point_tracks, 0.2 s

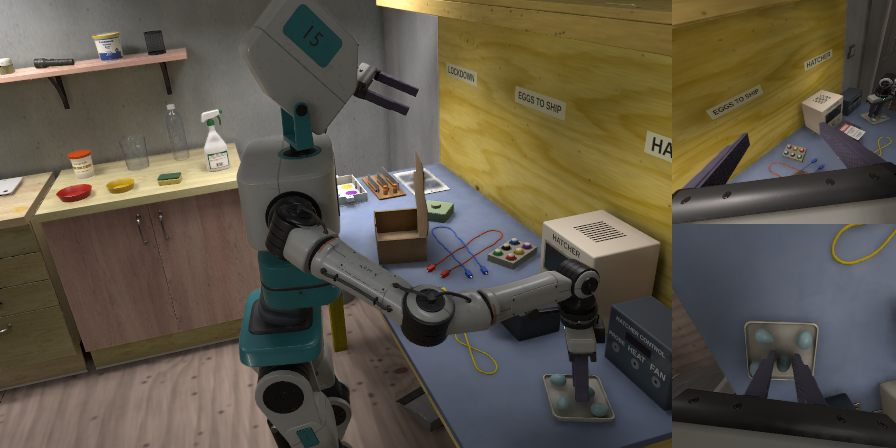R 496 333 1146, 20 90 39, 25 -43 87, 32. L 199 -338 1545, 91 41 -6, -29 54 -79, 128. Base. Camera 859, -9 -90 -43
0: (577.8, 339.0, 1.099)
1: (581.1, 396.4, 1.123)
2: (578.0, 378.8, 1.168)
10: (367.8, 82.1, 1.553)
11: (402.5, 109.5, 1.487)
12: (412.9, 89.8, 1.604)
base: (0.000, 0.000, 0.000)

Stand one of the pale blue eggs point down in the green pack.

0: (577.8, 338.7, 1.098)
1: (580.9, 394.4, 1.127)
2: (578.4, 380.2, 1.164)
